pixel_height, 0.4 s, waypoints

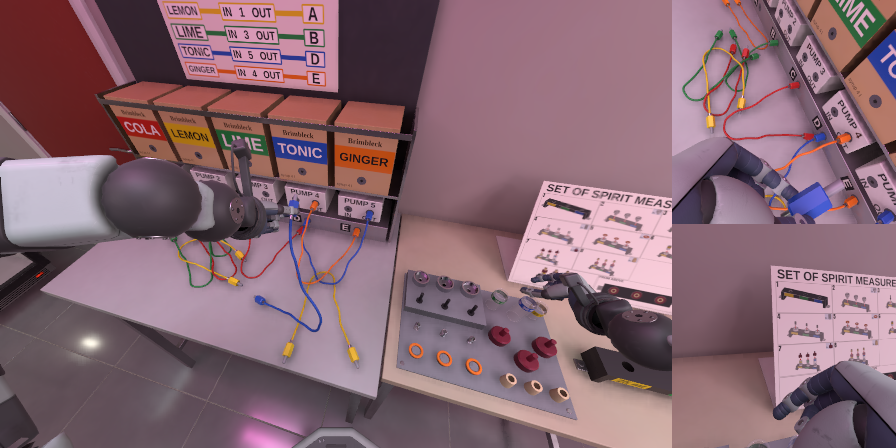R 412 458 274, -37 77 52, 82 0 57, 17, tips 13 19 105, 13 59 105, 6 36 62, -8 34 56. L -91 321 350, 69 44 57, 69 -65 -33, 6, tips 12 -27 105, 13 -52 106, 6 -38 53, -8 -36 47. Base. Head 0 45. Camera 649, 0 71 71, 100 0 0

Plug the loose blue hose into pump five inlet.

R531284191500500500499t500500500i500501500m500500499r500500500 L288212328501500500494t501492497i501509497m499501501r500500500 B500499500 E501500
